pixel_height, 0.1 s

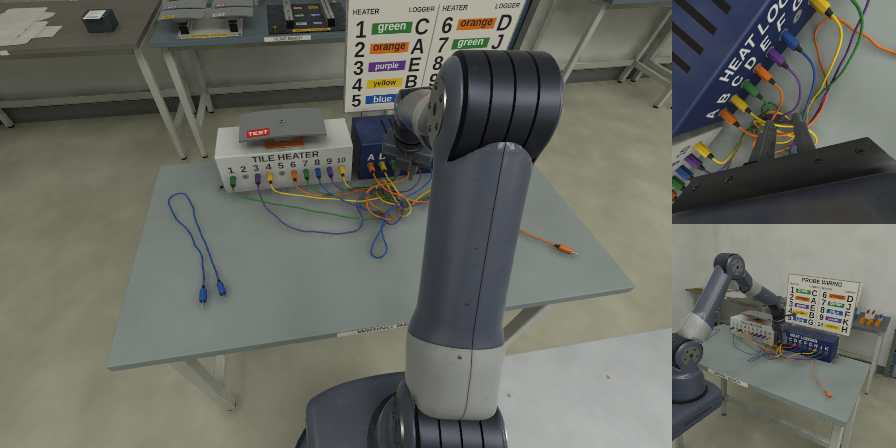R 179 550 625, 11 96 26, 92 0 -40, 25. Base. Head -9 50. Camera 648, 1 77 64, 100 -1 0

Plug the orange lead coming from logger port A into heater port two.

R428178098501532499500
